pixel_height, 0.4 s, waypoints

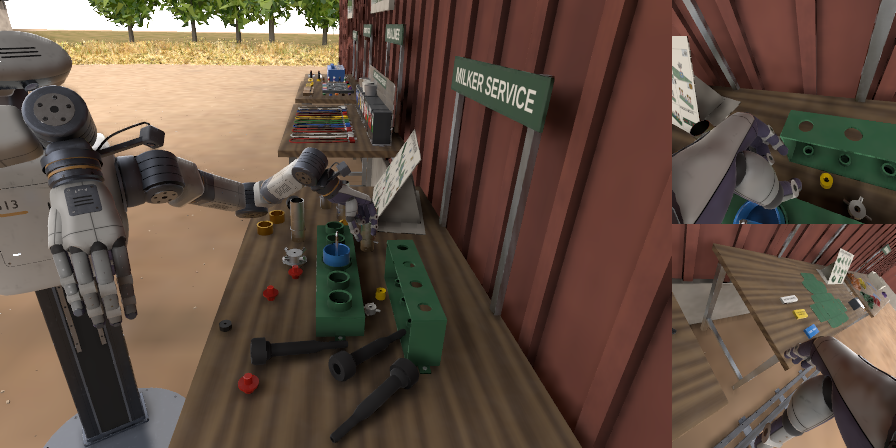R -278 312 455, 0 100 0, 53 0 -85, 96, tips 15 -12 123, 21 106 124, 4 106 125, -13 107 122, -28 104 102. L 83 479 955, 27 91 -33, -77 0 -63, 20, tips 15 -22 125, 15 -71 126, 7 -43 74, -10 -40 66, -22 -39 60. Base. Camera 641, 1 43 90, 100 -1 0

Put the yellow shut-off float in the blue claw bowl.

R117286329 L379288023500500500499t500500500i500500500m500500499r500500500l501500500 B500500500
